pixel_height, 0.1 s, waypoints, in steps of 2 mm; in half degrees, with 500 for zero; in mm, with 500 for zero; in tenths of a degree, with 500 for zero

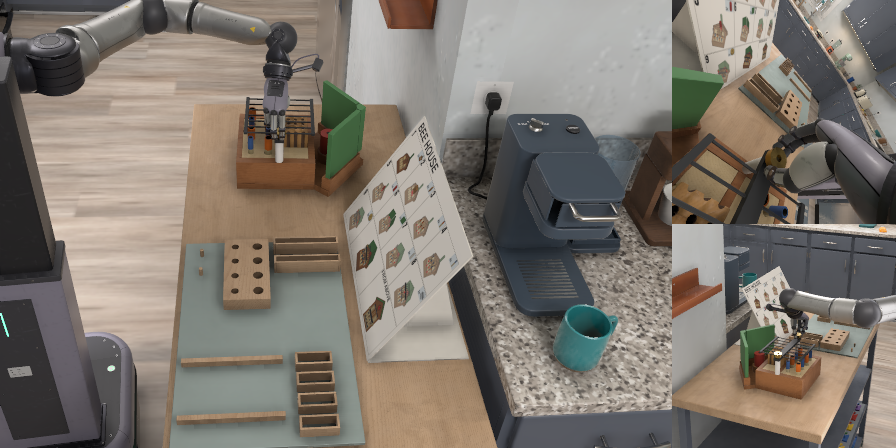R -70 922 1386, 0 100 0, -9 0 -100, 19, tips 13 23 104, 21 56 106, 5 55 105, -8 36 47. Base. Camera 1897, 4 65 76, 100 -6 0

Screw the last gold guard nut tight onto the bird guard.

R278130488499512500486t501502500i499498499m500499499r500499501 B500499500
